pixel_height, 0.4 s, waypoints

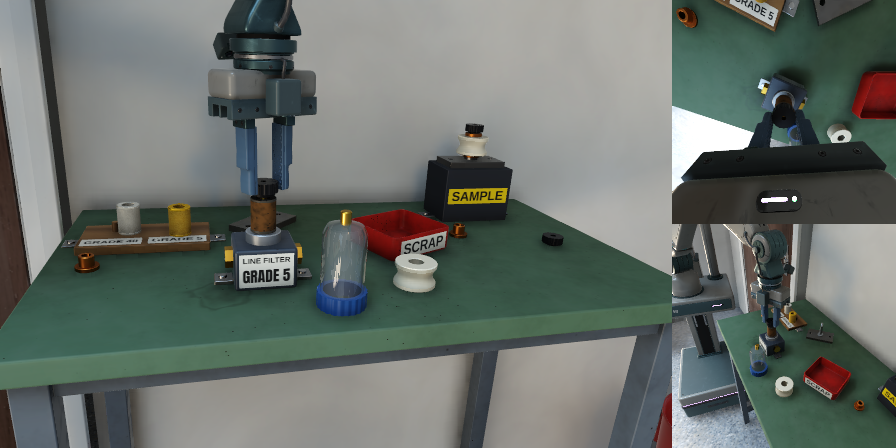R -74 143 575, 1 100 0, 73 -1 68, 32. Camera 266, 1 32 95, 100 -5 0

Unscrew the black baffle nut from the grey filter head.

R260179122499387502468
